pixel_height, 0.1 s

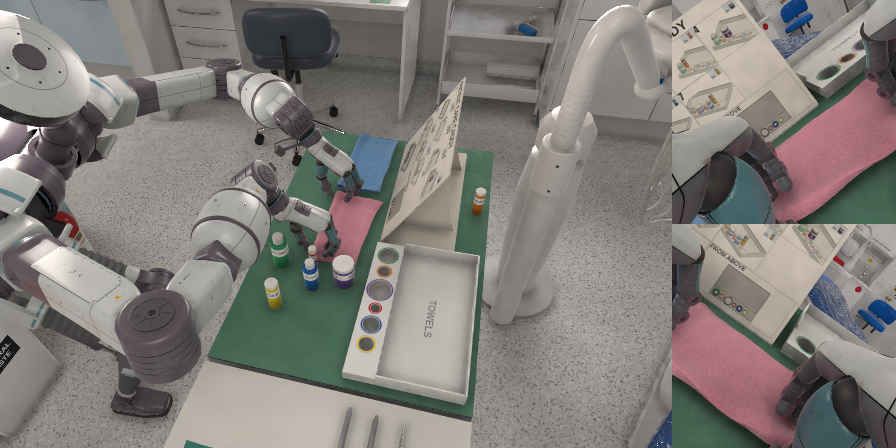R -93 970 844, 4 100 -2, 98 -5 -21, 33, tips 21 31 153, 30 85 155, 6 84 154. L -34 970 1040, 5 100 -2, -93 6 37, 32, tips 21 -32 153, 30 -84 154, 6 -84 155. Base. Camera 999, -3 73 69, 100 4 0

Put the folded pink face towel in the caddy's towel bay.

R316248020500500500501t500500500i500500500m500500500 L338195019501500499499t500500500i500500500m500501500 B500500500
